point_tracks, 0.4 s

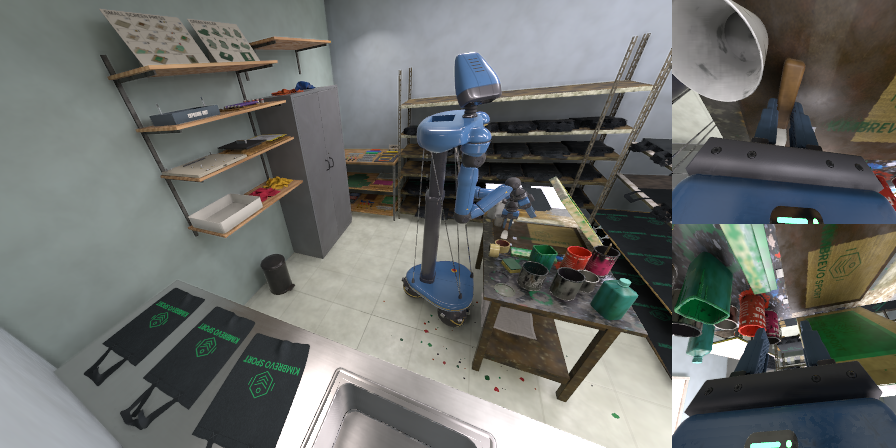R 1167 -64 1446, 63 76 16, 44 -52 73, 46. L 1219 19 1735, 3 91 41, 80 22 -56, 21. Base. Camera 1116, -13 -84 -52
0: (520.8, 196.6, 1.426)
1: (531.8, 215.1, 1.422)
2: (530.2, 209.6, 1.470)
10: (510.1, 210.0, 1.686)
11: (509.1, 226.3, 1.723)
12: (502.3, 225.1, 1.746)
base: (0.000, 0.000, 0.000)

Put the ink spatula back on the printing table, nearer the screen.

0: (520.9, 196.6, 1.426)
1: (531.9, 215.1, 1.422)
2: (530.3, 209.7, 1.470)
10: (517.4, 207.7, 1.697)
11: (515.5, 223.5, 1.741)
12: (512.2, 223.4, 1.748)
